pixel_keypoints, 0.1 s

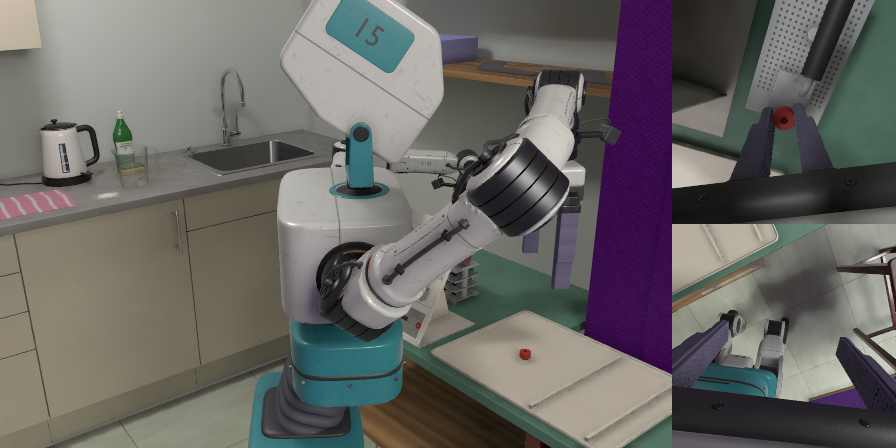R 319 58 1044, 2 94 34, 5 34 -94, 128. L 340 91 1803, 3 94 34, 45 -31 84, 23. Base. Camera 821, -2 -94 -34

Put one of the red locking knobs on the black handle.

R712443501 L628487501631548496622553505 B500500500
